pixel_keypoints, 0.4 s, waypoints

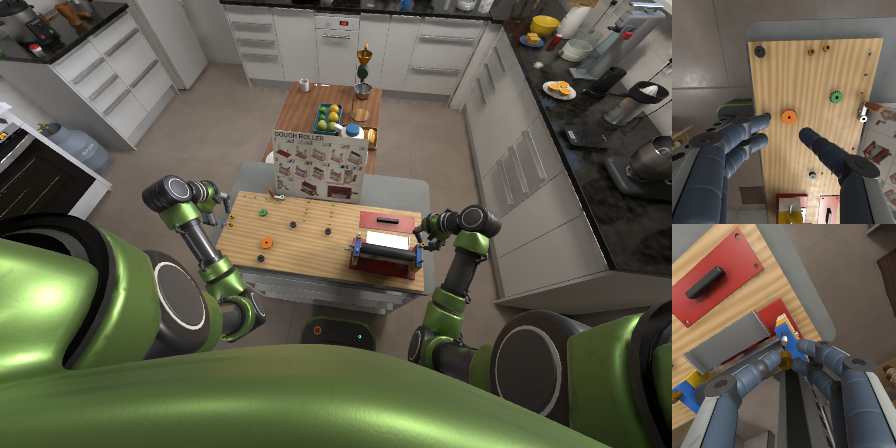R 309 64 786, 1 47 88, 81 51 -28, 13, tips 0 -12 146, 12 22 146, -12 14 148. L -383 -27 766, 0 47 88, 26 -85 45, 32, tips 0 25 146, 12 -24 146, -12 -25 147. Base. Head 8 62. Camera 1825, 0 -47 -88

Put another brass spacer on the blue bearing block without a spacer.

R600496513585520507591523510t500503499i500500500m500493498 L370457501392475504383499498t500500500i500500500m500499500 B500500500 E501500
